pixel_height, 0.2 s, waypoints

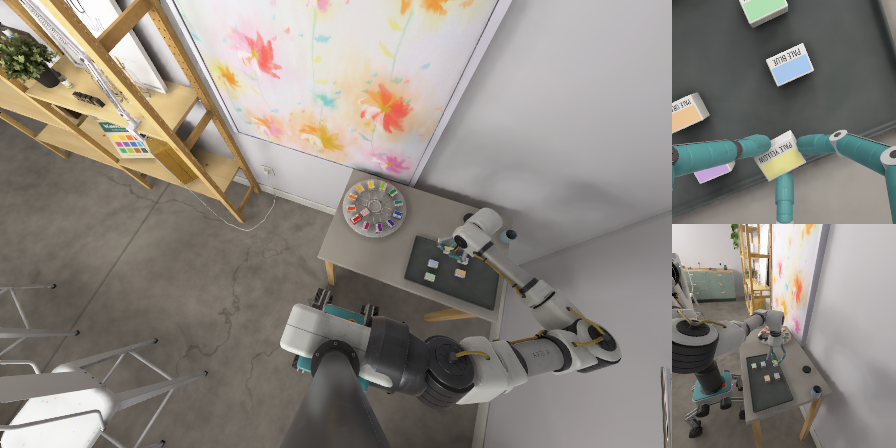R 448 1072 304, 0 100 0, -27 0 96, 26, tips 0 -19 199, 15 9 199, -17 11 200. Base. Camera 1128, -1 93 36, 100 1 0

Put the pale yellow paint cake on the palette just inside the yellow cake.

R440242064500478500485t500506498i493496498m509493497 B500500500
